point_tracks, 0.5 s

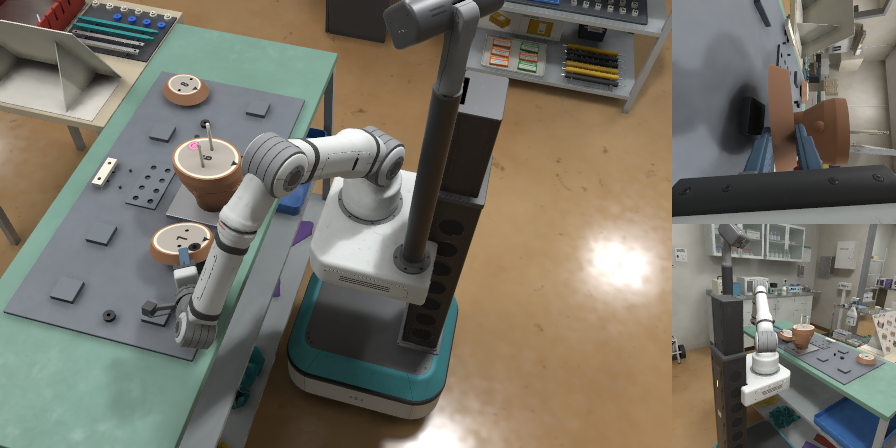R -338 78 1454, -27 -59 76, -4 -78 -62, 25. Base. Camera 1293, 3 -61 -79
0: (189.6, 293.9, 1.363)
1: (186.0, 265.2, 1.468)
2: (182.2, 250.2, 1.440)
base: (0.000, 0.000, 0.000)

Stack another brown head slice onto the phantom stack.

0: (188.7, 290.5, 1.343)
1: (184.1, 257.5, 1.442)
2: (181.2, 246.2, 1.418)
